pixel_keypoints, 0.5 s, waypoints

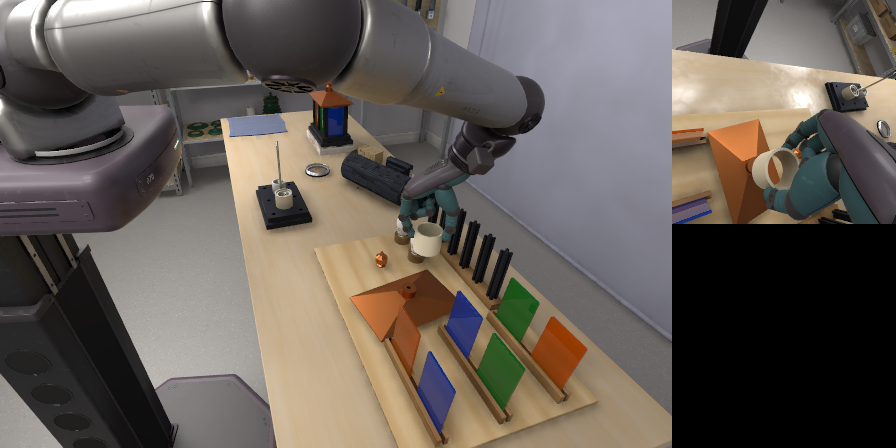R 158 15 636, 14 85 50, -90 -9 42, 27, tips 15 17 124, 15 74 125, 6 45 63, -10 43 56, -22 41 51. Base. Camera 578, 1 -83 -56

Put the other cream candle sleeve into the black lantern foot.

R531326721544409721529411697t500511499i501488498m500500500r500500500l500500500 B500500500
